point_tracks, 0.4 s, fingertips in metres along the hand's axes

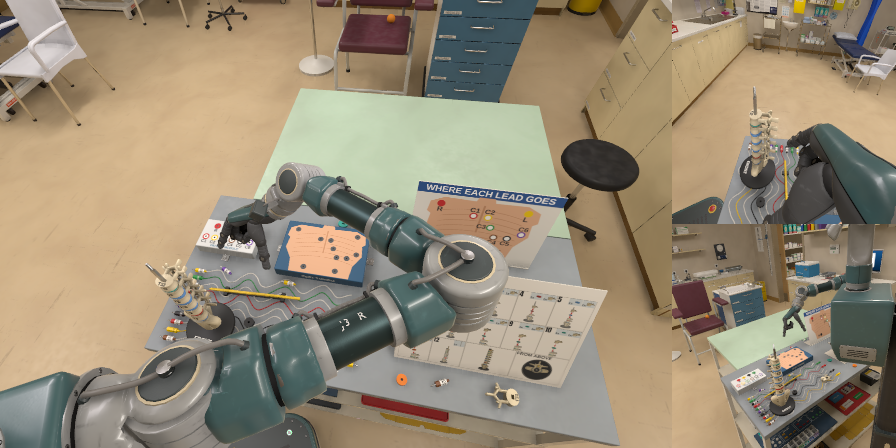R -198 63 717, -19 86 47, -89 -35 29, 72, tips 15 -12 123, 16 105 124, 6 43 74, -10 40 66, -21 39 60. Base. Camera 969, -5 -58 -82
0: (245.6, 202.3, 0.661)
1: (259.8, 261.0, 0.704)
2: (224.6, 244.8, 0.730)
3 thumb: (0.015, -0.012, 0.123)
4 index: (0.016, 0.105, 0.124)
5 middle: (0.006, 0.043, 0.074)
6 ring: (-0.010, 0.040, 0.066)
7 little: (-0.021, 0.039, 0.060)
base: (0.000, 0.000, 0.000)

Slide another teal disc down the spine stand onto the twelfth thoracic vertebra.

0: (253.2, 199.4, 0.674)
1: (266.3, 254.9, 0.719)
2: (237.9, 245.8, 0.736)
3 thumb: (0.016, 0.004, 0.122)
4 index: (0.015, 0.092, 0.125)
5 middle: (0.006, 0.044, 0.074)
